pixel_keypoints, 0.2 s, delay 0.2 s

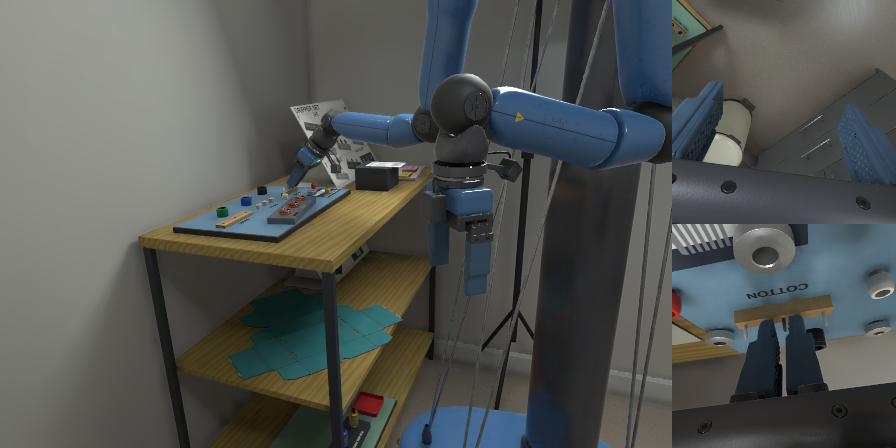R -129 -128 1382, -56 69 47, -38 30 -88, 11. L 167 64 636, 5 95 30, 24 28 -93, 94. Base. Camera 1200, -5 -95 -30

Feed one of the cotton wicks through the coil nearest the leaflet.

R478397502 L621442500 B500500500
